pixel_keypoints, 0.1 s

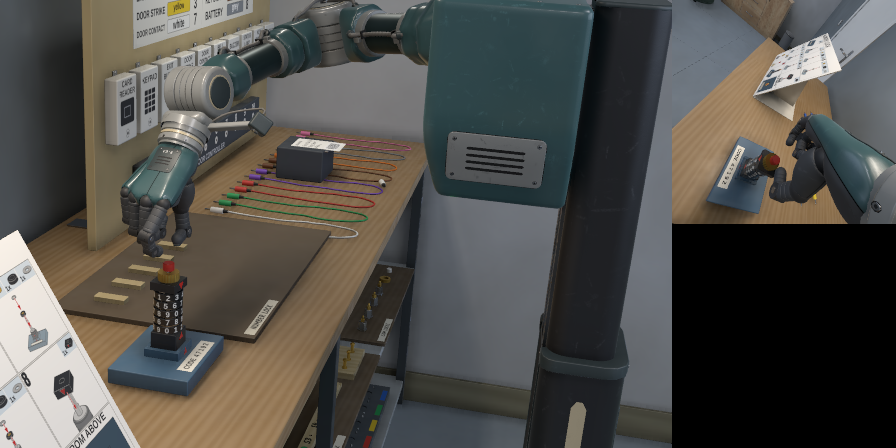R -220 39 1211, -8 95 31, -34 26 -90, 22, tips 16 21 106, 17 72 107, 6 44 74, -10 40 65, -21 39 59. Base. Camera 605, 6 -94 -32

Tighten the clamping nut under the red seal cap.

R333409500339535502321551499t501500500i500501501m501500500r500500501l500500501 B500500500
